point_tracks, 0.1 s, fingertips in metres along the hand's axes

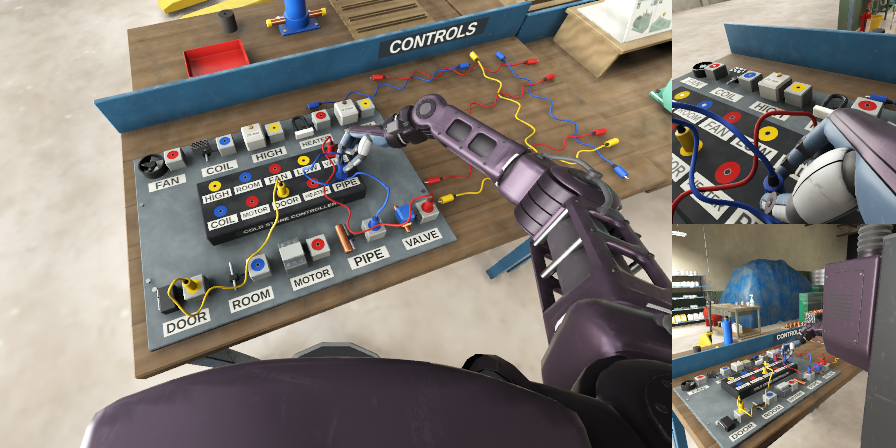R 16 -129 657, -53 73 42, -60 -68 43, 4, tips 12 28 104, 13 51 105, 5 38 53, -9 36 47, -18 35 43. Base. Head 0 62. Camera 607, 0 -47 -88
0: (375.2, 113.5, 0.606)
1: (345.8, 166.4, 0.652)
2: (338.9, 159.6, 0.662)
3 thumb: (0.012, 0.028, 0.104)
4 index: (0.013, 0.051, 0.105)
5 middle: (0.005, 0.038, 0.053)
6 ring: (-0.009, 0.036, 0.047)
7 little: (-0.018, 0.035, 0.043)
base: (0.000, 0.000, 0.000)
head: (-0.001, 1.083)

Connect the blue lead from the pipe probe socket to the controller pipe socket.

0: (374.9, 114.9, 0.609)
1: (345.1, 166.8, 0.656)
2: (339.5, 161.3, 0.664)
3 thumb: (0.013, 0.040, 0.100)
4 index: (0.015, 0.038, 0.101)
head: (0.002, 1.082)
